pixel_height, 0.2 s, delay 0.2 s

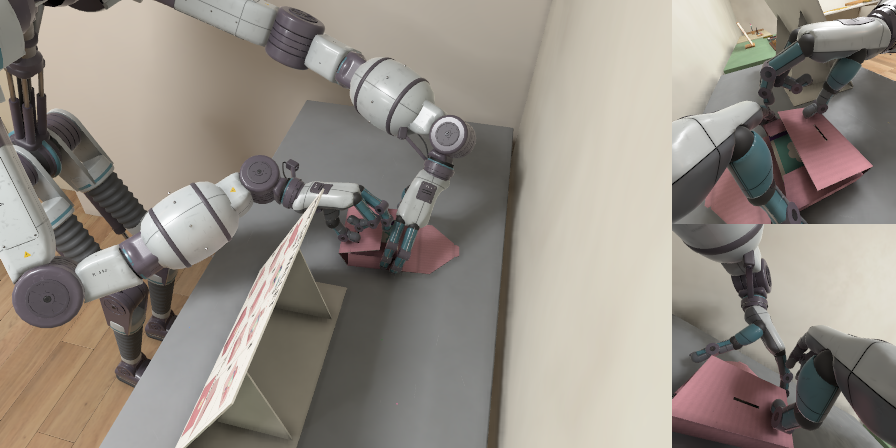R 59 802 805, 60 77 -22, 73 -64 -26, 39, tips 22 17 145, 22 99 146, 8 54 93. L 113 862 851, -31 94 11, 24 -3 97, 119, tips 21 34 140, 30 -150 140, 6 -150 141. Base. Camera 886, -1 69 72, 100 2 0

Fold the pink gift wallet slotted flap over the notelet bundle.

R370232083500500500501t500500501i500500500m500500500 L393237024t500500500i500500500m500501500 B500500500
